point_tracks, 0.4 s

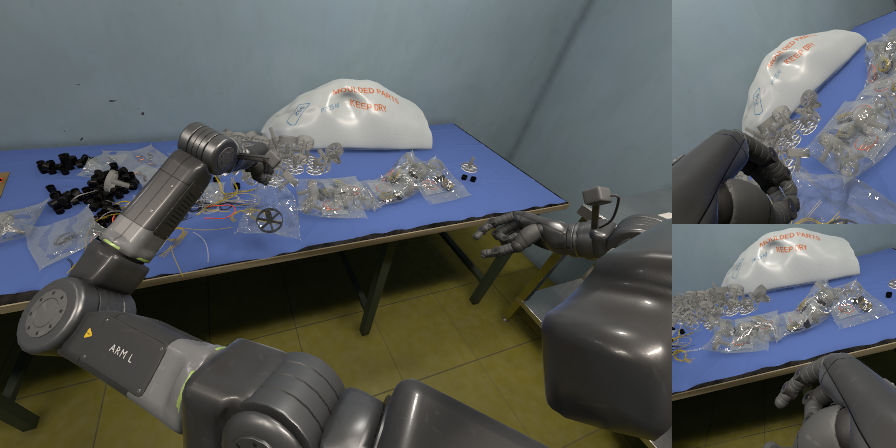R 299 42 605, -79 45 42, 8 -60 80, 18, tips 14 25 125, 21 72 125, 6 45 63, -10 37 59, -22 41 51. L -171 -105 722, 3 54 84, -21 83 -52, 0, tips 18 -45 122, 22 -55 121, 4 -58 125, -10 -37 59, -21 -38 54. Camera 633, 9 -75 -65
0: (548.5, 216.3, 0.555)
1: (486.7, 250.2, 0.590)
2: (480.8, 237.7, 0.621)
3: (0.014, 0.025, 0.125)
4: (0.021, 0.072, 0.125)
5: (0.006, 0.045, 0.063)
6: (-0.010, 0.037, 0.059)
7: (-0.022, 0.041, 0.051)
10: (250.0, 140.6, 0.621)
11: (262.3, 182.3, 0.717)
12: (265.0, 176.0, 0.728)
13: (0.018, -0.045, 0.122)
14: (0.022, -0.055, 0.121)
15: (0.004, -0.058, 0.125)
16: (-0.010, -0.037, 0.059)
17: (-0.021, -0.038, 0.054)

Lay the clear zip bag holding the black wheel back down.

0: (548.6, 216.3, 0.555)
1: (486.7, 250.2, 0.590)
2: (480.8, 237.6, 0.621)
10: (230.4, 139.5, 0.647)
11: (239.7, 181.7, 0.738)
12: (240.9, 175.8, 0.750)
13: (0.021, -0.054, 0.118)
14: (0.021, -0.045, 0.116)
16: (-0.010, -0.038, 0.059)
17: (-0.021, -0.037, 0.055)
